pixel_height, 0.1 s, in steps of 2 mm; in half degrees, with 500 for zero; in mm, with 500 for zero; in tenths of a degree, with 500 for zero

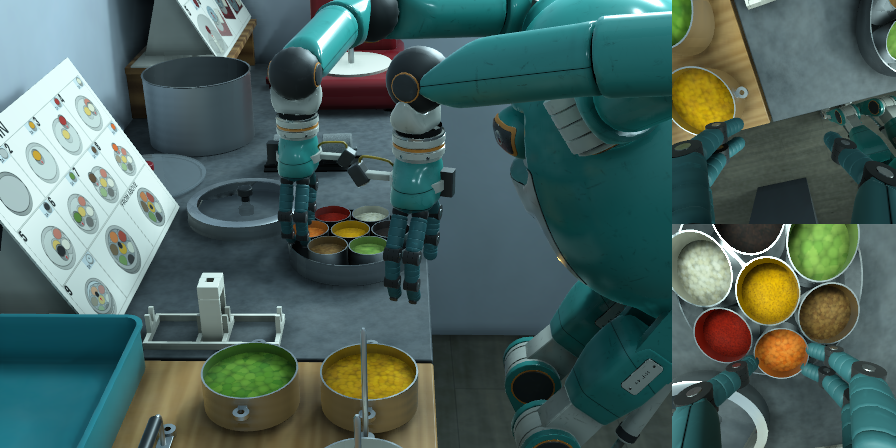R -69 593 1204, 0 100 0, -21 0 -98, 48, tips 0 -36 145, 12 32 147, -12 26 146. L 81 530 954, 0 100 0, 37 0 93, 88, tips 0 53 146, 12 -52 147, -12 -52 147. Base. Camera 1463, -1 44 90, 100 3 0

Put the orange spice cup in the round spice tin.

R302226435500500500486t500504500i500496500m500498500 L417267466500500500501t500500500i500500500m500500500 B500500500
